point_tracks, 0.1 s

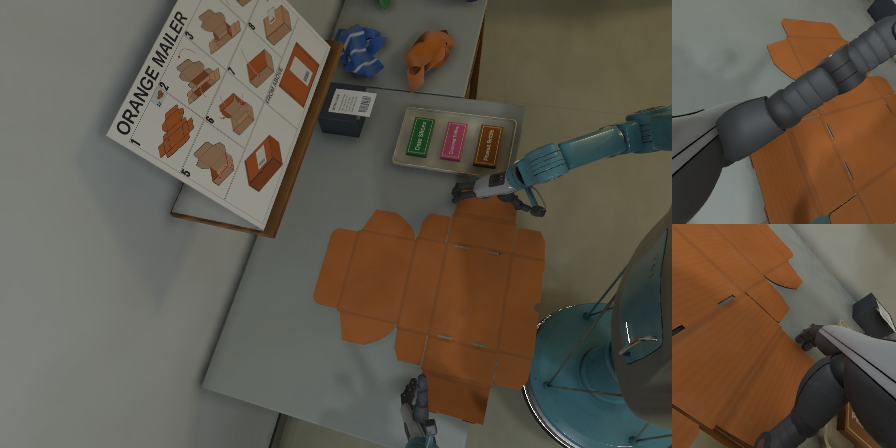R 374 -44 1199, 26 42 87, -92 -16 35, 96, tips 15 -36 106, 21 130 107, 4 129 109. L 215 345 994, 75 -33 57, 62 6 -78, 96, tips 122 -1 32, 23 -121 117, 10 -127 121. Base. Camera 1906, -18 -41 -89
0: (489.8, 180.7, 1.094)
1: (514.1, 208.5, 1.179)
2: (464.7, 201.5, 1.219)
3: (0.015, -0.036, 0.106)
4: (0.021, 0.130, 0.107)
5: (0.004, 0.129, 0.109)
10: (401.4, 428.3, 0.925)
11: (465.6, 404.4, 0.948)
12: (420.0, 385.4, 1.039)
13: (0.122, -0.001, 0.032)
14: (0.023, -0.121, 0.117)
15: (0.010, -0.127, 0.121)
base: (0.000, 0.000, 0.000)

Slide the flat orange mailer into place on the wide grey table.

0: (489.1, 180.7, 1.094)
1: (515.0, 208.6, 1.175)
2: (465.4, 202.6, 1.218)
3: (0.015, -0.037, 0.106)
5: (0.007, 0.123, 0.113)
10: (400.7, 427.5, 0.924)
11: (465.3, 403.6, 0.945)
12: (420.3, 384.9, 1.037)
13: (0.122, -0.001, 0.031)
14: (0.023, -0.122, 0.116)
15: (0.006, -0.144, 0.110)
